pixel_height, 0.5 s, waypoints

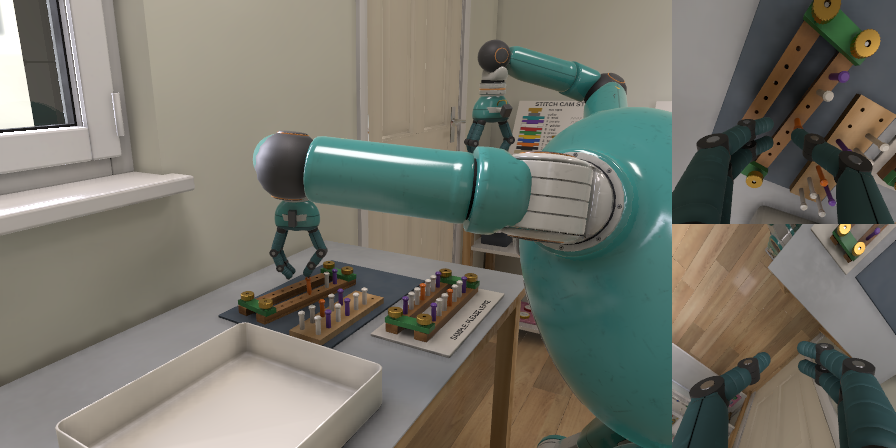R 364 193 1260, 1 100 0, -97 1 -23, 29, tips 0 -24 145, 12 23 147, -12 23 147. L -82 371 1002, 0 100 0, 98 0 -19, 19, tips 0 16 144, 12 -19 146, -12 -19 146. Base. Camera 445, -1 27 96, 100 2 0

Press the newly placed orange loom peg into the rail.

R488158252500500500501t500501500i500500500m500500500 L299273066499500501509t500509504i500500500m500500500 B500500500
